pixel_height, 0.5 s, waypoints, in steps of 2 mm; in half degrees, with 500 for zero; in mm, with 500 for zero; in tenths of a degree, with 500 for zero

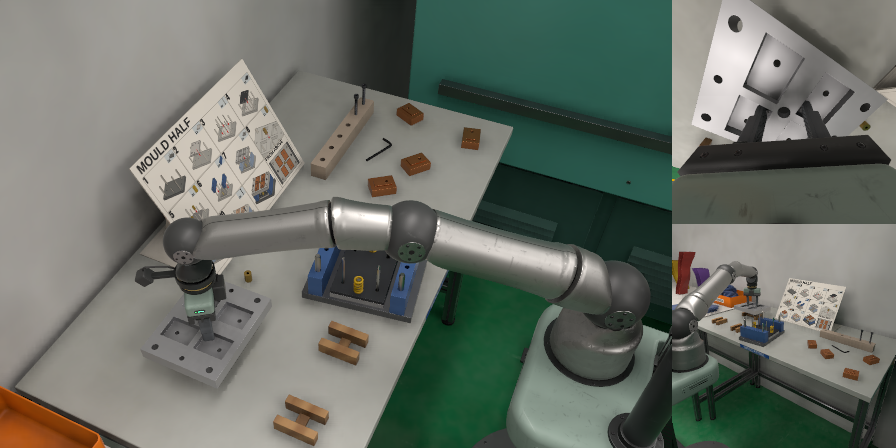R -242 1049 766, 1 100 0, -18 0 98, 47. Base. Camera 1991, 0 72 70, 100 0 0

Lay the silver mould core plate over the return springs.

R240280509501536501490 B500500500
